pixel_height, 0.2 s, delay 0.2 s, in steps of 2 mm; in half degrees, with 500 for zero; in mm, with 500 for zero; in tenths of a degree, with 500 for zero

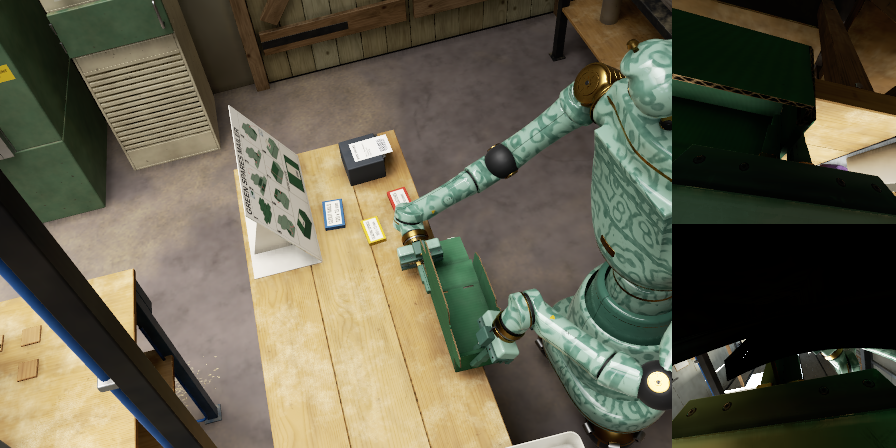R 22 1469 943, 19 17 -97, 98 -2 19, 3. L 107 1476 743, -53 84 -9, 18 1 -98, 9. Base. Camera 2316, -12 78 62, 99 15 0

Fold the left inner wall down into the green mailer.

R430288420501499500497 L474360414501501500498 B500500500
